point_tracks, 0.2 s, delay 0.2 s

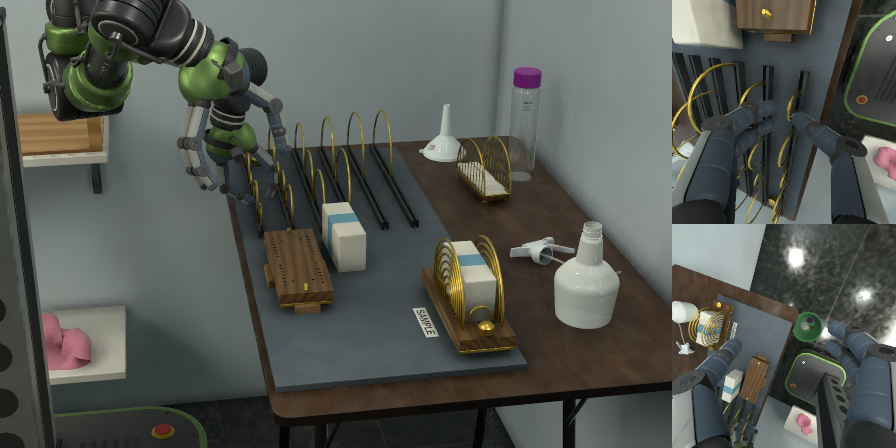R -115 -80 1399, 31 91 28, -81 41 -43, 95, tips 0 -57 145, 12 55 146, -12 55 147. L -140 -54 2011, 39 80 45, -90 43 3, 17, tips 0 18 145, 12 -17 146, -12 -17 146. Base. Camera 888, 1 -90 -43
0: (210.3, 68.7, 1.365)
1: (281.0, 142.2, 1.423)
2: (204.1, 177.3, 1.374)
3: (0.000, -0.057, 0.145)
4: (0.012, 0.055, 0.146)
5: (-0.012, 0.055, 0.147)
10: (228.0, 137.4, 1.956)
11: (247.7, 197.5, 2.011)
12: (266.4, 188.7, 2.010)
13: (0.000, 0.018, 0.145)
14: (0.012, -0.017, 0.146)
15: (-0.012, -0.017, 0.146)
base: (0.000, 0.000, 0.000)

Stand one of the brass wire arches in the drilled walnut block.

0: (210.2, 68.8, 1.365)
1: (280.8, 142.2, 1.423)
2: (204.1, 177.4, 1.374)
4: (0.012, 0.056, 0.146)
10: (229.1, 144.7, 1.963)
11: (248.6, 204.5, 2.018)
12: (267.4, 195.6, 2.017)
13: (0.000, 0.017, 0.145)
